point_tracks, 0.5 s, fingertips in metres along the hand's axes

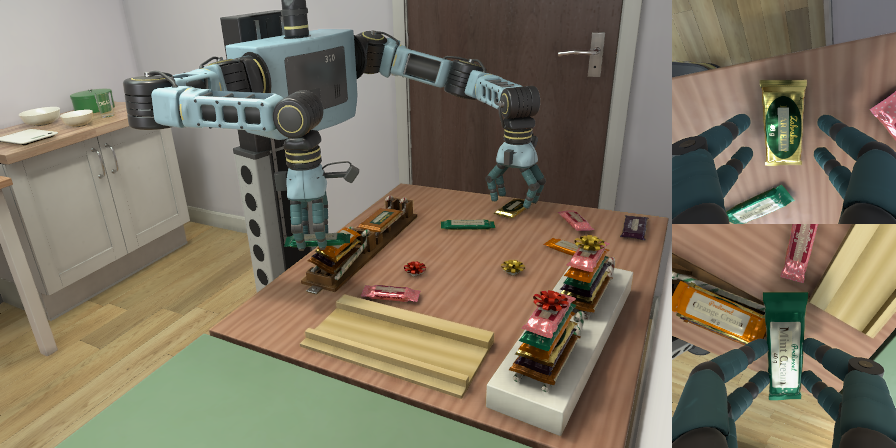R -41 21 1000, 9 91 41, -6 42 -91, 30, tips 18 -22 131, 19 25 131, -19 24 131, -19 -22 131. L 416 -63 1301, 8 91 41, 73 22 -64, 63, tips 18 39 131, 19 -40 131, -19 -40 131, -19 39 131. Base. Camera 544, -8 -91 -41
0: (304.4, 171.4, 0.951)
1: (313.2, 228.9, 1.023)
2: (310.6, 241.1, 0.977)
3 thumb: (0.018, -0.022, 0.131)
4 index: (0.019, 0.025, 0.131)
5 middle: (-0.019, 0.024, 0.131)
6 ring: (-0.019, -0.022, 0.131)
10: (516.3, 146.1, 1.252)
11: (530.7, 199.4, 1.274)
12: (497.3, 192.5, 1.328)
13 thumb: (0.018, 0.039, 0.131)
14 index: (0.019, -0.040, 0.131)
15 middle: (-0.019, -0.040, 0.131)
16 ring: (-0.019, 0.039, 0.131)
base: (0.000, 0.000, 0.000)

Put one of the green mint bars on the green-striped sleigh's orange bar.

0: (320.8, 154.3, 1.005)
1: (319.6, 213.3, 1.066)
2: (334.1, 217.1, 1.044)
3 thumb: (0.018, -0.015, 0.129)
4 index: (0.019, 0.012, 0.128)
5 middle: (-0.019, 0.011, 0.127)
6 ring: (-0.019, -0.010, 0.127)
10: (516.5, 146.8, 1.254)
11: (531.2, 199.8, 1.276)
12: (497.7, 193.3, 1.329)
13 thumb: (0.019, 0.040, 0.131)
16 ring: (-0.019, 0.040, 0.131)
